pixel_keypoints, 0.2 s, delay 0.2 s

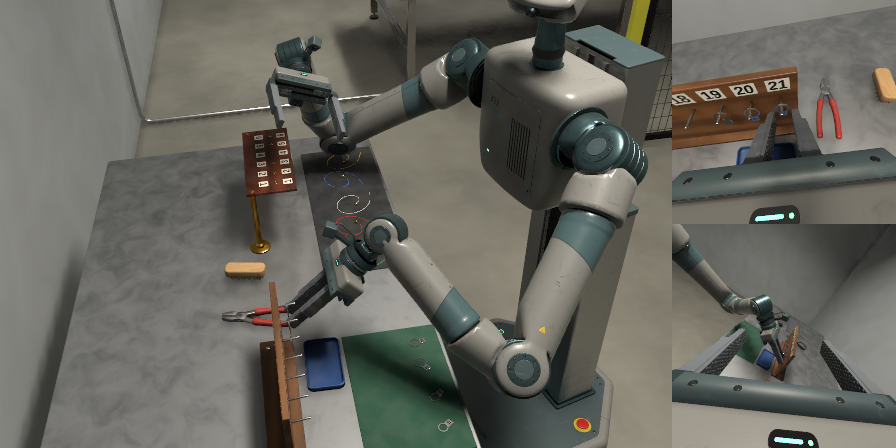R -53 -206 1443, 19 74 -64, -91 -12 -40, 128. L -86 181 1363, -70 63 35, -14 -59 79, 28. Camera 1067, -5 -80 -60

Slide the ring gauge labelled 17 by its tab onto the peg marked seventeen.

R465302500506363500441345500 L498579500455626494456641506
